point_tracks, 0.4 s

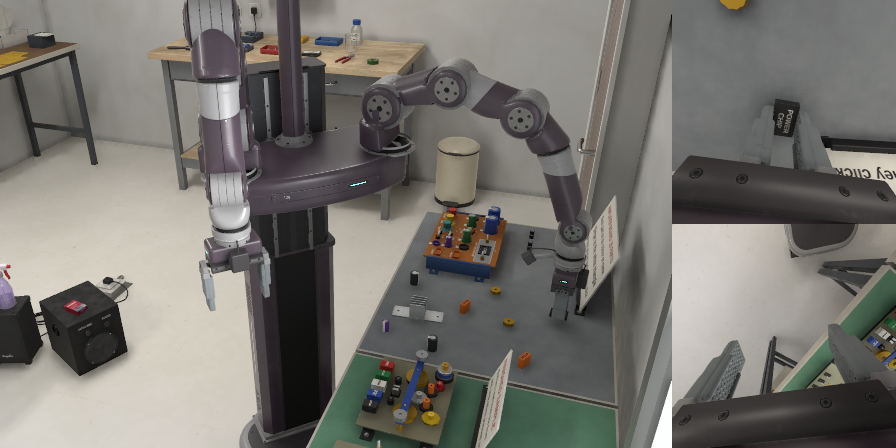R -184 134 1218, 1 88 48, 91 -20 35, 94. L 524 201 1513, 2 88 47, 44 -43 79, 25. Base. Camera 938, -1 -88 -47
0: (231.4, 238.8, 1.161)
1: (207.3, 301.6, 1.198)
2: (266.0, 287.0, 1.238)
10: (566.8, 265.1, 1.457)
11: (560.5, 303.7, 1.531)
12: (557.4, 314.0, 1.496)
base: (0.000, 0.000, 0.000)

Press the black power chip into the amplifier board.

0: (231.0, 238.6, 1.161)
1: (207.0, 301.4, 1.199)
2: (265.6, 286.8, 1.238)
10: (552.6, 229.8, 1.476)
11: (548.7, 271.2, 1.544)
12: (541.7, 277.1, 1.522)
